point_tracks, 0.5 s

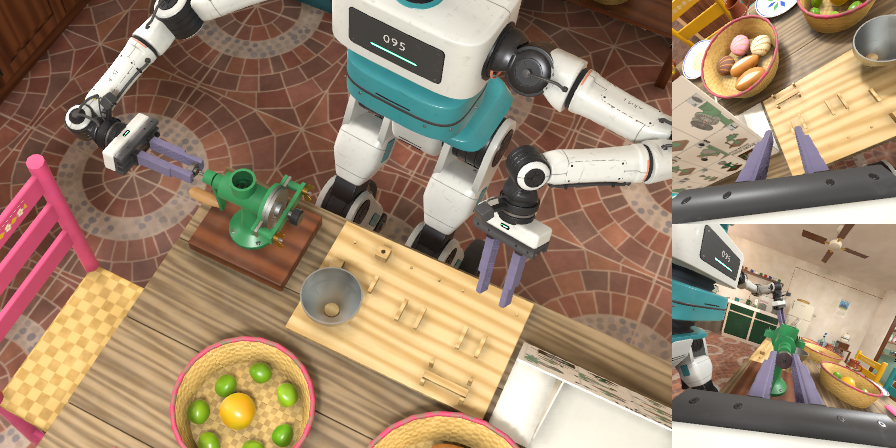R -283 -107 1783, 89 39 -23, -44 68 -58, 27. L 286 124 1637, -12 84 53, -69 -46 56, 41. Base. Camera 1664, -1 -49 -87
0: (139.8, 146.5, 1.810)
1: (197.6, 161.2, 1.797)
2: (184.7, 176.7, 1.769)
10: (508.2, 236.3, 1.573)
11: (480.2, 283.1, 1.654)
12: (506.8, 299.8, 1.620)
base: (0.000, 0.000, 0.000)

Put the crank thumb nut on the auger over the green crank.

0: (141.4, 147.2, 1.810)
1: (195.2, 166.5, 1.787)
2: (189.7, 173.1, 1.776)
